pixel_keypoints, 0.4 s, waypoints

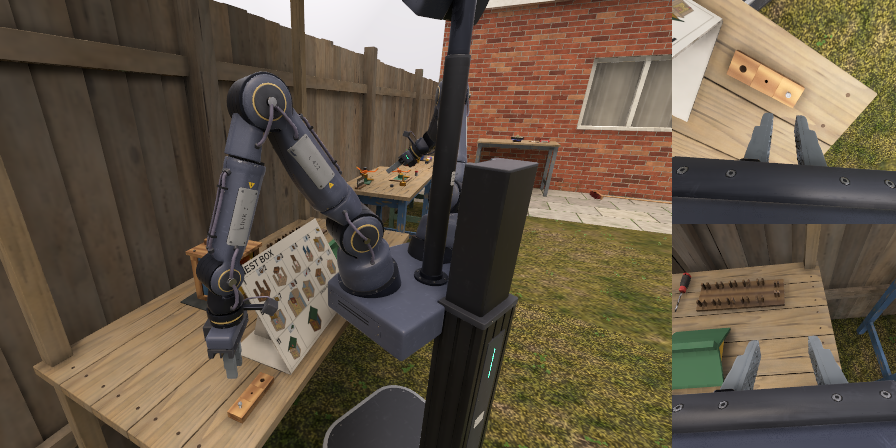R 253 -251 1446, -69 48 54, 44 -32 84, 50. L -213 299 663, 0 93 36, 0 36 -93, 22. Base. Camera 641, 0 -94 -35

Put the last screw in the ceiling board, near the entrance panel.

R575394500 L397695541401773539405748536 B500500500
